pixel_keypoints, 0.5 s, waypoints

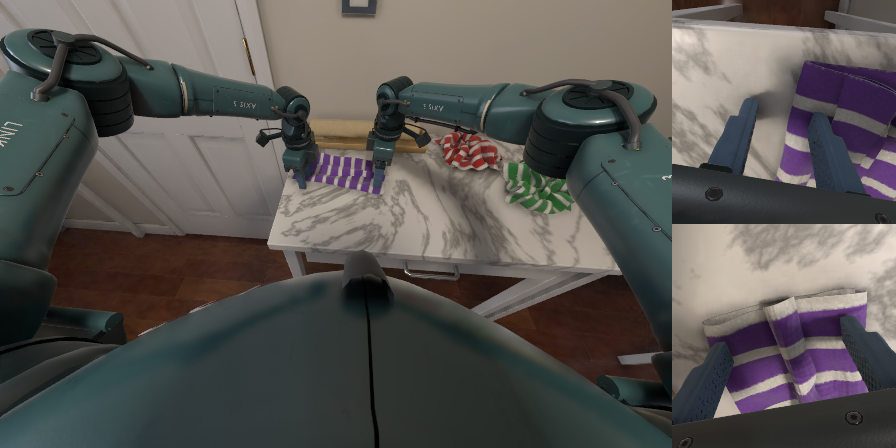R 123 -148 634, 1 54 84, -24 81 -53, 84. L -87 -129 637, 2 54 84, 24 -82 52, 40. Base. Head 6 54. Camera 1300, 0 -58 -81

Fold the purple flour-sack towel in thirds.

R551357455546398459540433468 L462372490472416488466434500 B500500500 E500500
